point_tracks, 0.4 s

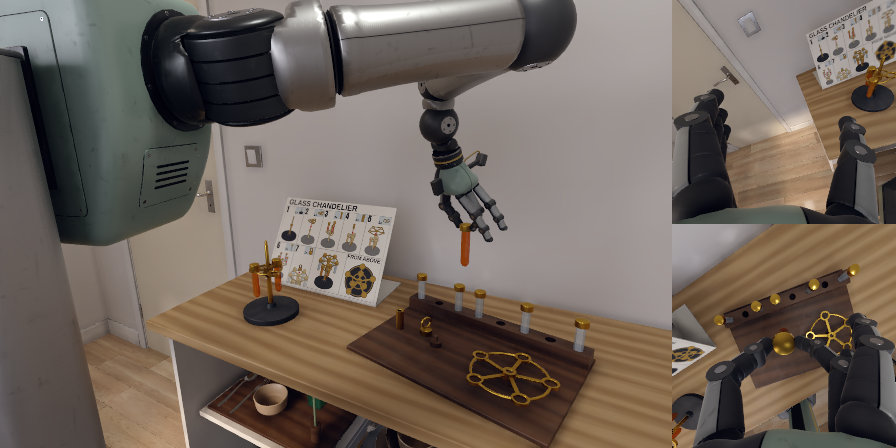R 288 -2 887, 36 85 39, 50 18 -85, 22, tips 0 -21 145, 23 78 145, 0 19 146, -23 77 146. L -608 -123 1003, 50 15 85, 67 56 -49, 126, tips 0 76 145, 23 -74 147, 0 -74 147, -23 -74 147. Base. Camera 1345, -3 -96 -26
0: (451.5, 173.8, 0.840)
1: (457.4, 220.4, 0.905)
2: (472.0, 223.8, 0.870)
3: (0.000, -0.021, 0.145)
4: (0.023, 0.078, 0.145)
5: (0.000, 0.019, 0.146)
6: (-0.023, 0.077, 0.146)
10: (39.4, 160.7, 0.900)
11: (104.6, 189.2, 0.967)
12: (82.9, 159.9, 1.038)
13: (0.000, 0.076, 0.145)
14: (0.023, -0.074, 0.147)
15: (0.000, -0.074, 0.147)
16: (-0.023, -0.074, 0.147)
base: (0.000, 0.000, 0.000)

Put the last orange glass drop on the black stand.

0: (406.6, 169.4, 0.863)
1: (414.5, 215.4, 0.926)
2: (423.9, 217.1, 0.906)
3: (0.000, -0.011, 0.141)
5: (0.000, 0.005, 0.141)
6: (-0.023, 0.078, 0.145)
10: (39.4, 160.8, 0.900)
11: (104.7, 189.3, 0.967)
12: (83.0, 160.0, 1.038)
